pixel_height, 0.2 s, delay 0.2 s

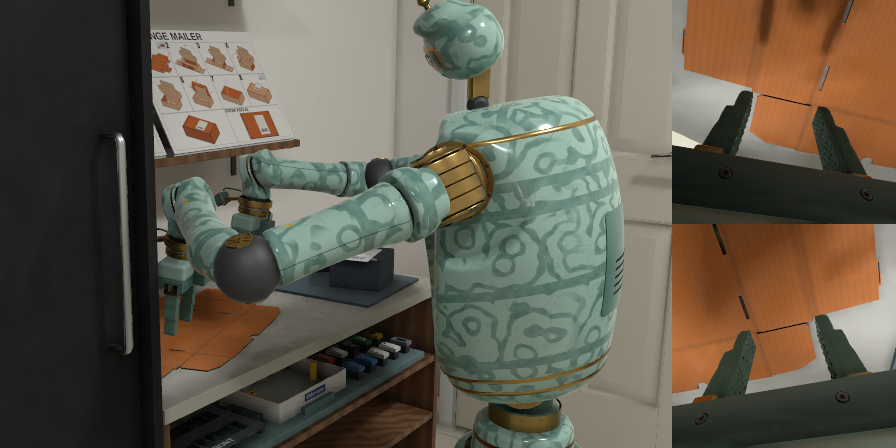R -183 463 1719, -16 99 -3, 30 7 95, 56. L -262 467 1401, -13 99 9, 22 -6 97, 56. Base. Camera 544, 0 21 98, 100 -1 0

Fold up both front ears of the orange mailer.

R261296028497494484500 L196350027496507485500 B500500500
